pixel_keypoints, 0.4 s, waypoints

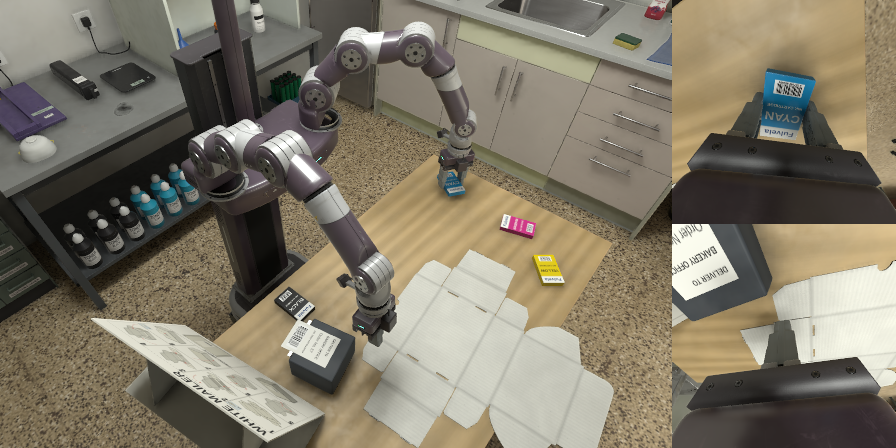R 88 256 974, 8 73 68, 59 -58 56, 0. L 373 -138 1417, 1 68 74, 97 -19 15, 55. Base. Camera 993, -1 -67 -74

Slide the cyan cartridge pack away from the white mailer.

R537621499536674500540664499 L614379528615419527598426526 B500500500
